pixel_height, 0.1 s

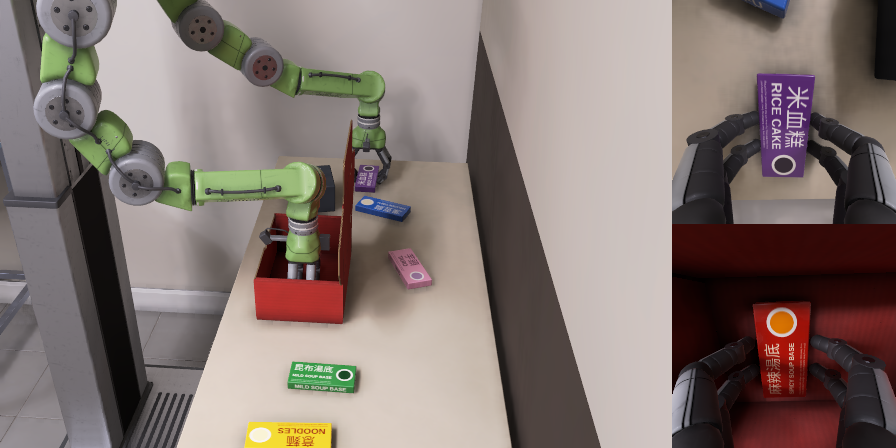R -66 909 1239, 0 100 0, 9 0 100, 62, tips 18 -40 146, 18 38 146, -18 38 147, -18 -38 147. L 85 913 1762, 0 100 0, -99 0 13, 51, tips 18 34 146, 18 -33 146, -18 -34 146, -18 34 146. Base. Camera 929, 0 52 86, 100 0 0

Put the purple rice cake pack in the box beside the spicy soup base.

R304287020500500500504t500498500i500503500m500503500r500497500 L366175017500500500484t500492498i500512497m500512497r500488497 B500500500
